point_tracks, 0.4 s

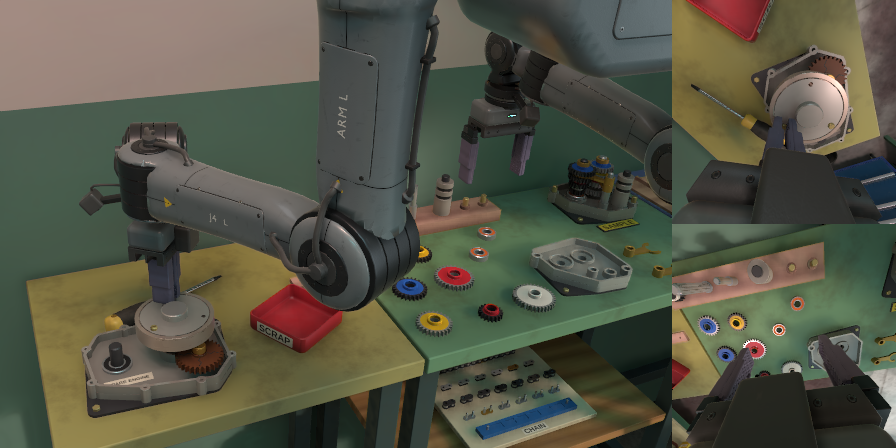R 264 -91 1249, -5 87 50, 91 -16 38, 94. L -231 92 1008, -5 87 49, -24 47 -85, 7. Base. Camera 682, 5 -87 -50
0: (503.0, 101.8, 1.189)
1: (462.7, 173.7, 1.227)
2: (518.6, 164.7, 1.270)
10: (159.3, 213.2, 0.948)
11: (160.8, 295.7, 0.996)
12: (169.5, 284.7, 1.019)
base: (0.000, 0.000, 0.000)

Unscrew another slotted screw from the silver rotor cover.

0: (502.9, 101.6, 1.189)
1: (462.5, 173.5, 1.227)
2: (518.5, 164.5, 1.270)
10: (160.0, 213.2, 0.948)
11: (168.8, 293.5, 1.001)
12: (162.2, 286.3, 1.014)
